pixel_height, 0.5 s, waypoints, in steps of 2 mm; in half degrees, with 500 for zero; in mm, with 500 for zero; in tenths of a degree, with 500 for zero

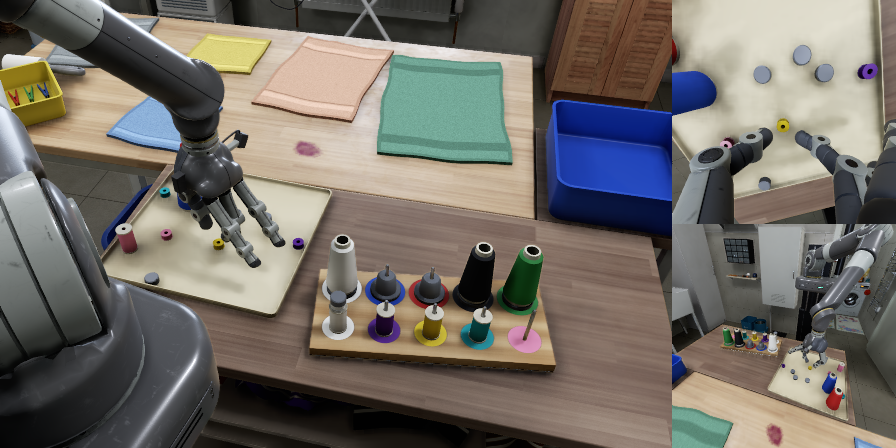R -216 742 794, 0 100 0, 80 0 -60, 29, tips 0 -27 176, 30 125 157, 0 25 178, -30 123 159. Base. Camera 1620, 0 68 73, 100 0 0

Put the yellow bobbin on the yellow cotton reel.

R216233429501500500501t500500500i500501500m500500500r500503497 B500500500
